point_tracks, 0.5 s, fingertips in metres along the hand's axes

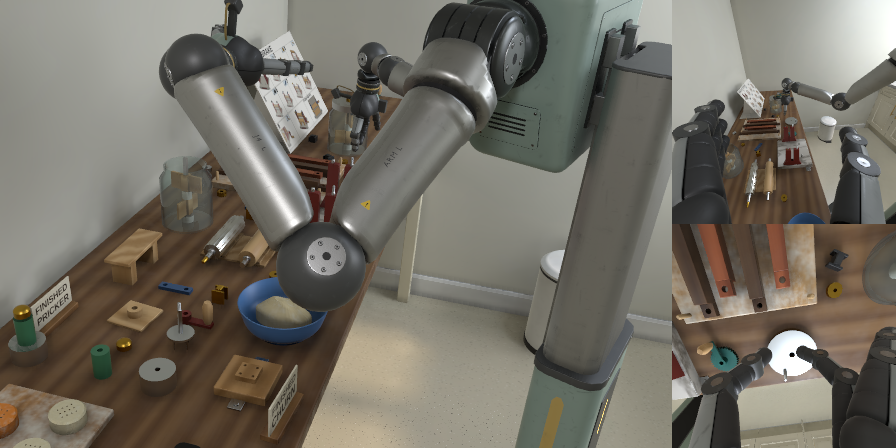R 60 -220 1861, -14 84 52, 33 -46 83, 27, tips 0 -23 145, 23 100 131, 0 22 147, -23 103 129. L -120 -269 1107, 30 -32 90, 93 30 -20, 126, tips 0 76 145, 23 -74 147, 0 -74 147, -23 -74 147. Base. Camera 792, 6 -88 -47
0: (364.5, 99.1, 1.799)
1: (354.7, 144.1, 1.841)
2: (359.9, 137.8, 1.880)
3 thumb: (0.000, -0.023, 0.145)
4 index: (0.023, 0.100, 0.131)
5 middle: (0.000, 0.022, 0.147)
6 ring: (-0.023, 0.103, 0.129)
10: (226.8, 62.3, 0.999)
11: (301.9, 65.9, 1.092)
12: (218.6, 43.0, 1.122)
13 thumb: (0.000, 0.076, 0.145)
14 index: (0.023, -0.074, 0.147)
15 middle: (0.000, -0.074, 0.147)
16 ring: (-0.023, -0.074, 0.147)
base: (0.000, 0.000, 0.000)

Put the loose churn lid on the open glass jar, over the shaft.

0: (377.5, 113.9, 1.826)
1: (372.7, 159.5, 1.860)
2: (375.4, 153.1, 1.902)
4 index: (0.023, 0.103, 0.129)
10: (227.0, 62.3, 0.999)
11: (302.1, 65.9, 1.093)
12: (218.8, 42.9, 1.122)
